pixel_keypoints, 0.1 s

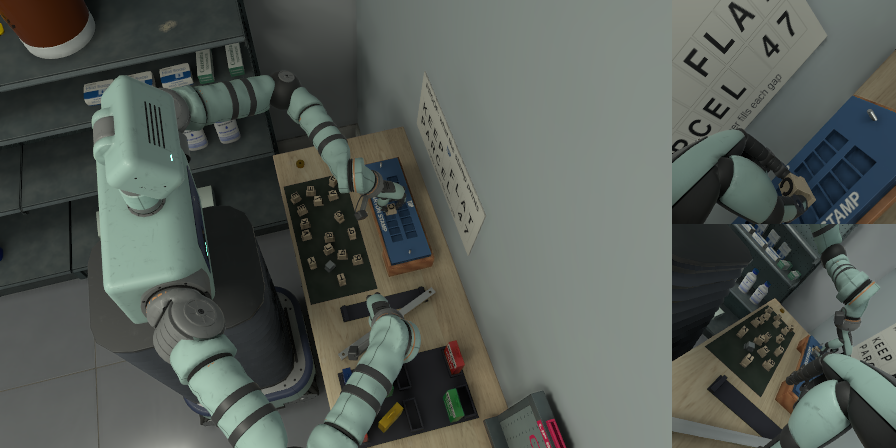R 85 202 1178, 4 45 89, -16 -88 45, 60, tips 13 -11 103, 13 88 104, 5 36 63. L 139 -41 1373, 4 45 89, -97 24 -7, 7, tips 13 -25 104, 14 -52 105, 5 -38 53. Base. Camera 1321, -4 -45 -89

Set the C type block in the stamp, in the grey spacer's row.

R539611500542667499535610501t500500500i501501500m500500500 L555441508550479508557476507t501490497i501510497m500500501 B500500500
